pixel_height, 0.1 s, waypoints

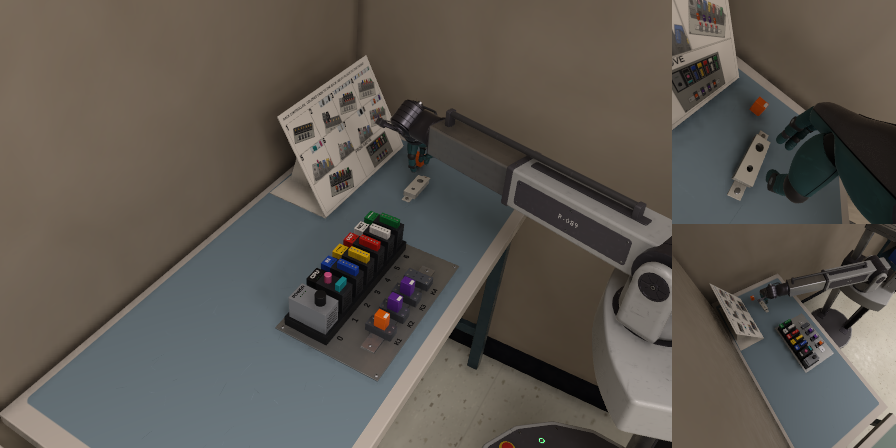R 241 1038 1469, 0 100 -1, 60 1 80, 37, tips 15 22 121, 24 74 123, 7 74 122, -9 32 79, -18 32 71. Base. Camera 1142, 1 65 76, 100 -1 0

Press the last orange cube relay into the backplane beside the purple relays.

R417154098501501500499t500500500i500501500r500500498l501500501 B500500500
